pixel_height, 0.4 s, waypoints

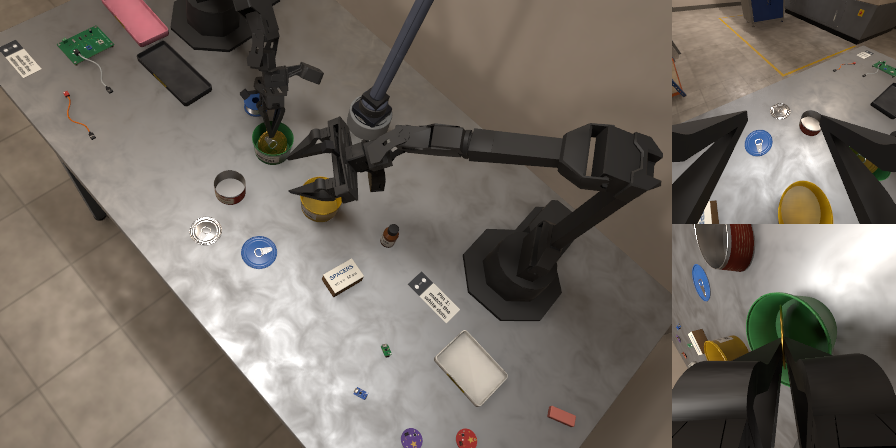R -10 974 693, 12 82 -56, -19 57 80, 0. L 36 819 498, -84 53 -8, -9 0 100, 66. Camera 1028, 12 89 44, 99 -13 0

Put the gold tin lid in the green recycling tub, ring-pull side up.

R271131054499501500515 L294173209500500500499
